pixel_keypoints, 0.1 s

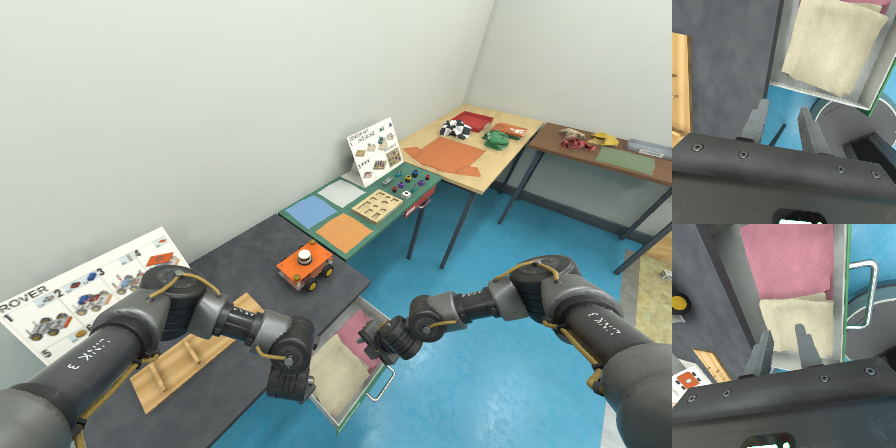R 88 364 775, -32 48 82, 67 72 -16, 30. L -108 401 690, -8 47 88, 70 65 -29, 39. Base. Head -5 42. Camera 1639, 0 -74 -67

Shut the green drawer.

R559691477531682480543703482 L442719489458734485443704493 B500500500
